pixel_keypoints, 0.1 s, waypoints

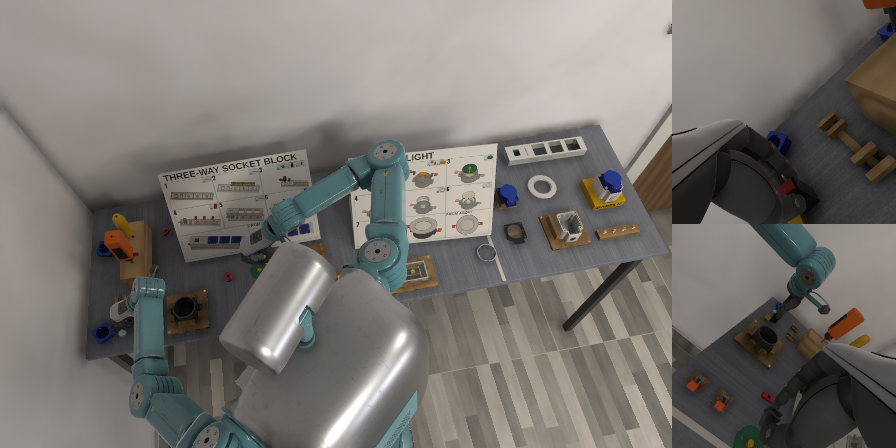R -211 100 1501, 4 49 87, -99 12 -2, 13, tips 15 27 124, 16 67 125, 7 44 63. L -570 272 1549, 5 50 87, 98 -19 5, 14, tips 15 -32 124, 21 -61 125, 4 -61 125. Base. Camera 1498, -4 -49 -87

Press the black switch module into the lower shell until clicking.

R415522500426552500419554500t501510497i501490497m500500500 L281615490302637491294639491t501484494i499509496m500505498 B500500500
